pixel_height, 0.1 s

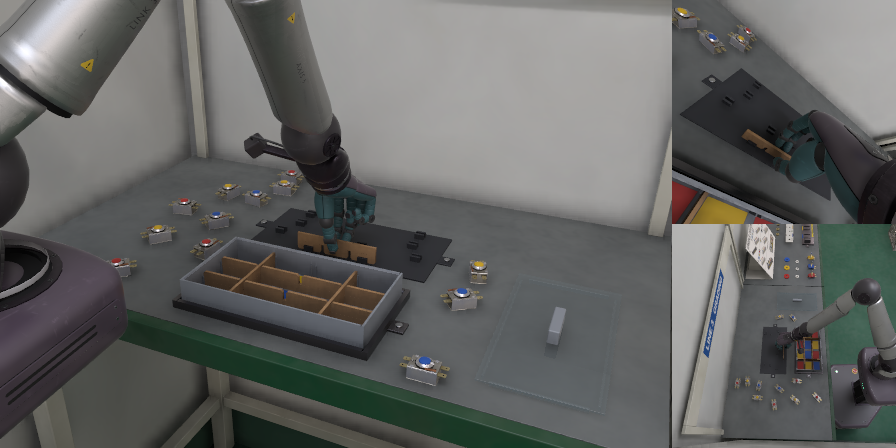R 2 472 924, 0 100 0, 42 0 91, 14, tips 14 33 124, 24 62 126, 7 62 126, -10 40 66, -21 40 59. Camera 501, 0 43 90, 100 0 0

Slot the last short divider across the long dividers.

R336240029500500500491t501504501i500495500m500494500r500500499l499500499
